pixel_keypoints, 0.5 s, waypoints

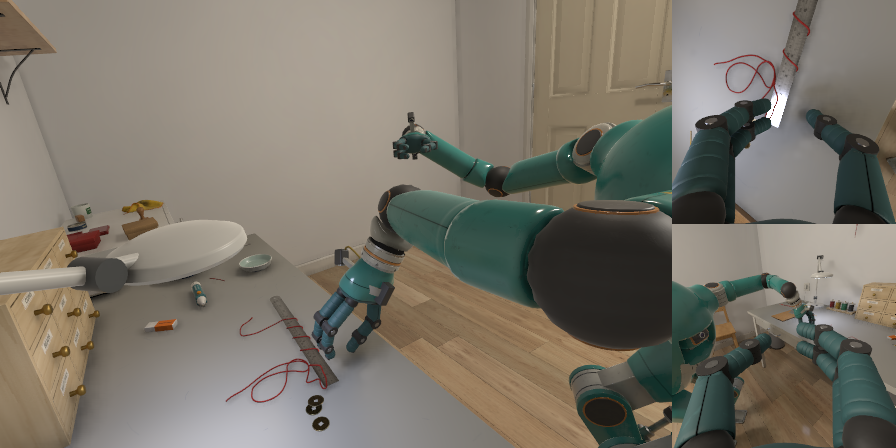R 201 -188 946, -18 37 -91, -97 6 21, 27, tips 0 -23 145, 12 22 147, -12 22 147. L 4 188 581, -40 89 24, 74 15 66, 38, tips 0 34 147, 12 -21 146, -12 -21 147. Camera 395, -13 -94 -30

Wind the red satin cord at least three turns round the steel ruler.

R576377500584387501570390499t500500500i500500500m500501500 L562482497540585492519583503t500489498i500500500m500500500
